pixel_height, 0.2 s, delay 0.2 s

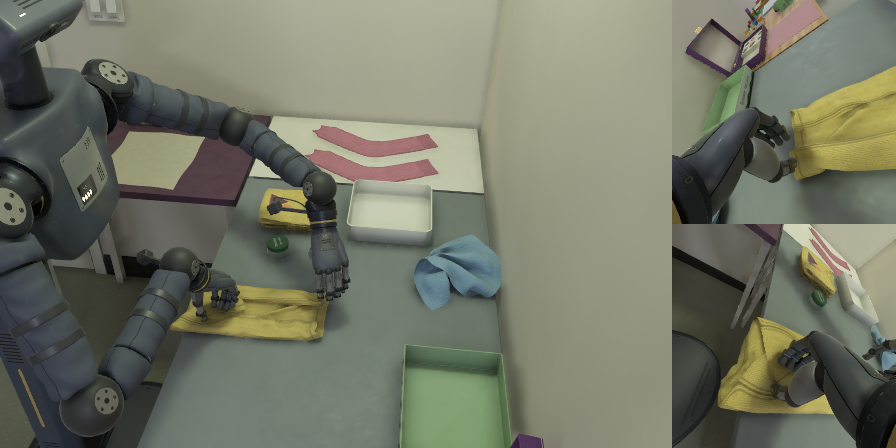R -268 1021 1032, -3 100 -7, 42 8 91, 32, tips 15 23 124, 21 70 126, 4 71 125, -12 71 122, -27 73 110. L -23 982 1060, 0 100 0, -19 0 98, 28, tips 15 -25 124, 21 -69 125, 4 -69 125, -12 -69 122, -28 -71 109. Base. Camera 1042, 1 60 80, 100 -1 0

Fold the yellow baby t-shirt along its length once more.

R210310019499500500501t500500500i500501500m500501501r500500500l500500500 L328279069500473500499t500500500i500500500m500499500r500500500l500500500 B500500500
